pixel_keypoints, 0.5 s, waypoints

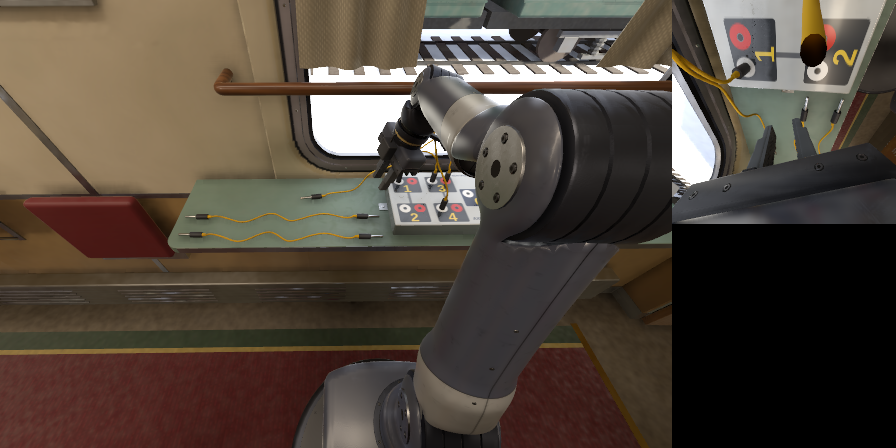R 107 -105 642, -29 53 80, 30 84 -45, 26. Base. Head 0 50. Camera 521, 0 -65 -76

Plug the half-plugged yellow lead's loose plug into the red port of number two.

R560392586519423541520444534
